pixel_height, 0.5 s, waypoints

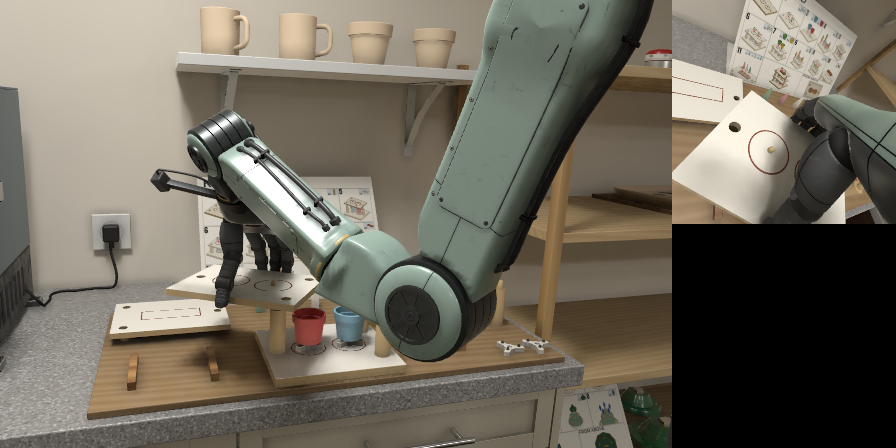R -132 280 835, -1 100 -1, 27 1 96, 115, tips 20 -25 140, 27 140 139, 5 139 141, -17 139 137. Base. Camera 426, 1 20 98, 100 -4 0

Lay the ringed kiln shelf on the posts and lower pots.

R304278151501439500500t499520506i500489504m500492502r500496502 B500500500
